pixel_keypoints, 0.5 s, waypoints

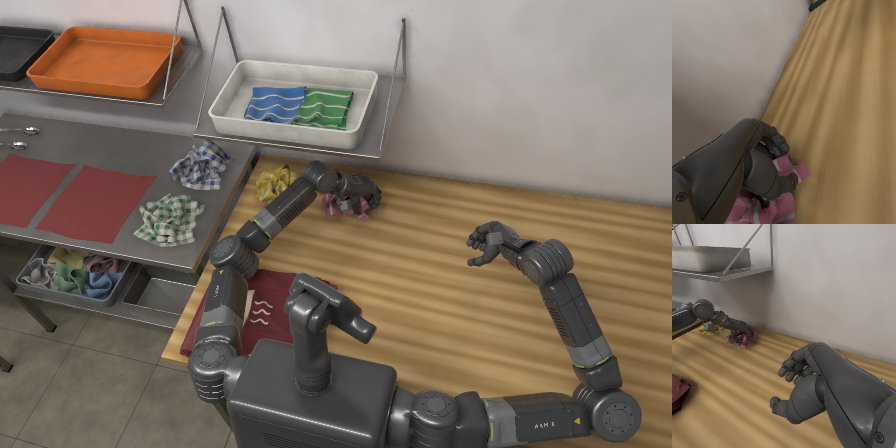R 301 62 1259, -47 42 77, 17 -82 55, 32, tips 15 23 124, 21 70 125, 4 70 125, -13 70 122, -28 73 109. L 86 -47 1645, 15 57 81, -88 45 -16, 33, tips 15 -23 125, 21 -71 125, 4 -71 125, -13 -71 122, -27 -73 110. Base. Camera 1293, -10 -62 -78

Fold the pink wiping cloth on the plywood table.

R673507500635557499635524502t500500500i500500500m500501500r500501500l500500500 L524437502523481503536471502t500495499i500501500m500501500r500502500l500502500 B500500500
